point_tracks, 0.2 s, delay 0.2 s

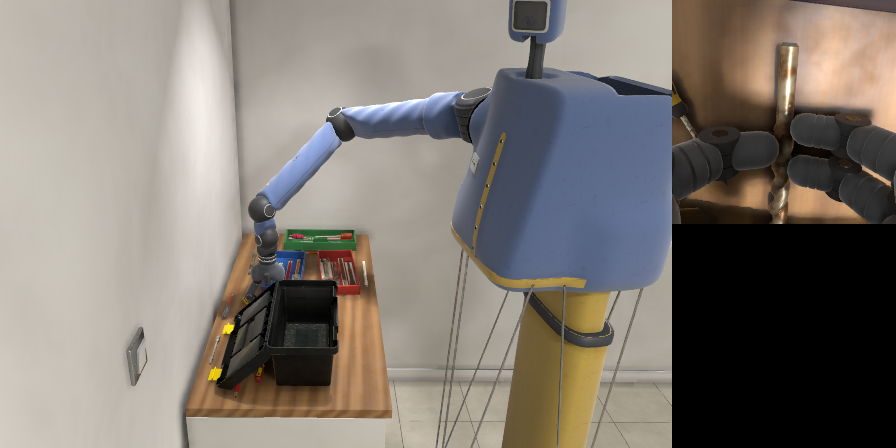R -230 287 2007, -2 92 39, 100 1 3, 6, tips 0 -15 158, 15 13 159, -15 14 159. Base. Camera 1061, 1 -92 -39
0: (267.0, 275.7, 1.960)
1: (264.2, 306.7, 2.006)
2: (271.8, 306.8, 2.007)
3: (0.000, -0.015, 0.158)
4: (0.015, 0.013, 0.159)
5: (-0.015, 0.014, 0.159)
base: (0.000, 0.000, 0.000)

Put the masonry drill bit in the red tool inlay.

0: (270.3, 267.8, 1.952)
1: (268.2, 299.2, 1.998)
2: (274.1, 299.2, 1.999)
3: (0.000, -0.001, 0.149)
4: (0.015, 0.002, 0.153)
5: (-0.015, 0.002, 0.154)
